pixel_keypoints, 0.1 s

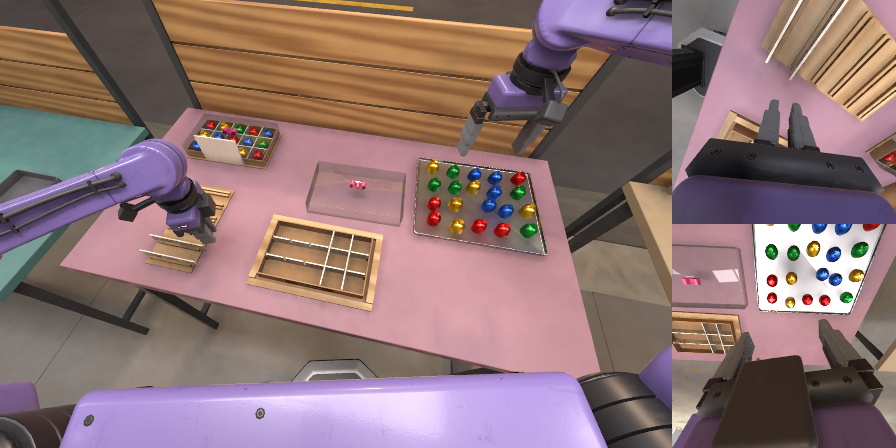R 288 -144 511, 0 53 85, 100 -3 2, 94. L -283 21 612, 1 53 85, -20 -83 52, 17. Base. Head -2 58. Camera 1461, 0 -53 -85

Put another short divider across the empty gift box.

R692289500 L324462511355500510351521509 B500500500
